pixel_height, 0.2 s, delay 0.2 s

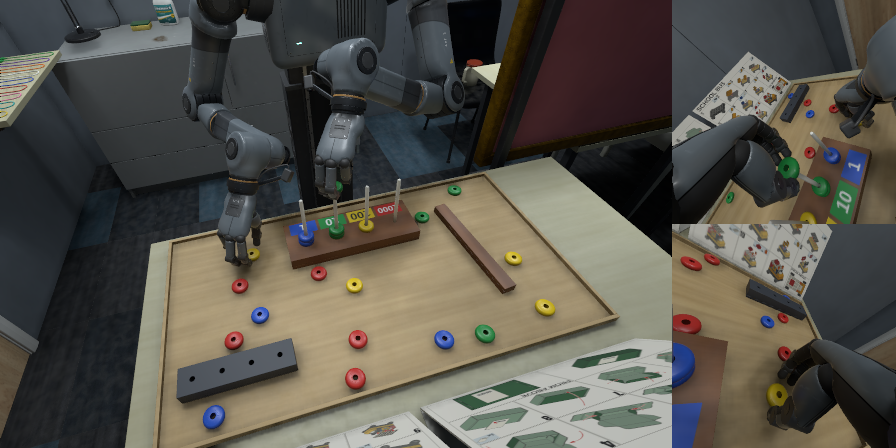R -219 601 502, 0 100 1, -32 1 -95, 40, tips 16 18 124, 26 75 125, 6 75 124, -13 40 67. L -24 445 535, 1 100 1, 30 -1 95, 28, tips 17 -23 124, 26 -69 125, 6 -68 125, -13 -42 57. Base. Camera 631, -3 72 69, 100 4 0

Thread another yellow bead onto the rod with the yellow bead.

R250251022499500500488t500508500i500492500m500494500r500500500 L334196151500500500485t501488498i499506499m500506498r500501500 B500500500
